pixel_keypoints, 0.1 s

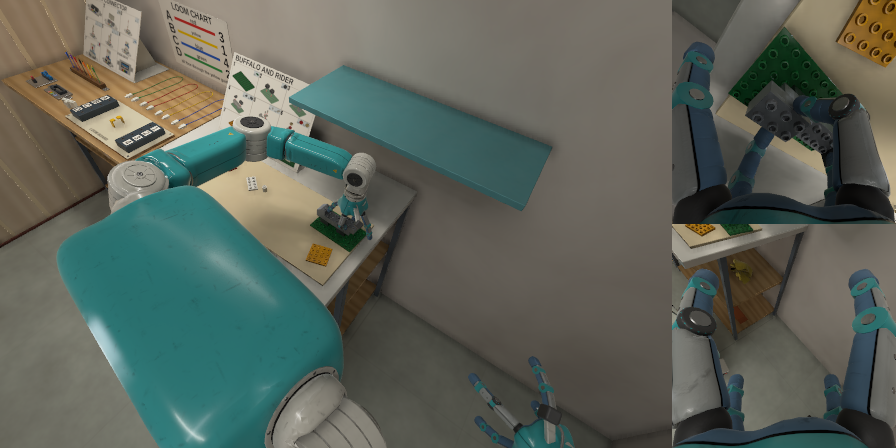R 292 290 564, -10 -35 93, 86 45 26, 126, tips 0 -73 123, 72 0 123, 0 72 123, -72 0 123. L 40 -3 993, -9 60 79, -62 59 -52, 29, tips 0 20 122, 75 0 122, 0 -22 122, -75 0 122. Base. Camera 827, 7 -64 -76

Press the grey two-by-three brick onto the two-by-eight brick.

R719856500 L518452490506501489518485494t500502500i500500500m500499500r499500499 B500500500
